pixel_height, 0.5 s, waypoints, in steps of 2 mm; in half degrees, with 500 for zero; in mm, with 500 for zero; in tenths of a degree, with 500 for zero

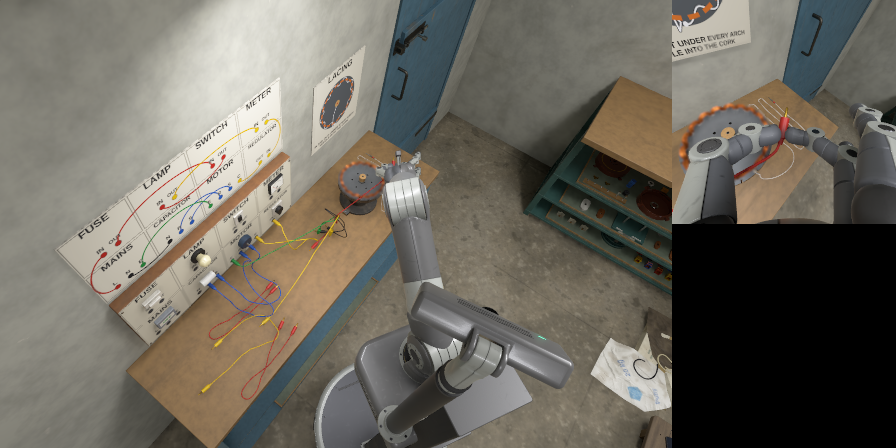R 318 1290 1082, -1 53 85, 99 -14 9, 4, tips 0 -16 160, 30 94 177, 0 11 161, -30 94 177. Base. Camera 2381, 6 85 53, 100 -7 0

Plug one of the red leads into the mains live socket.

R394164547500500500496t500511492i500498500m500487493r500498501
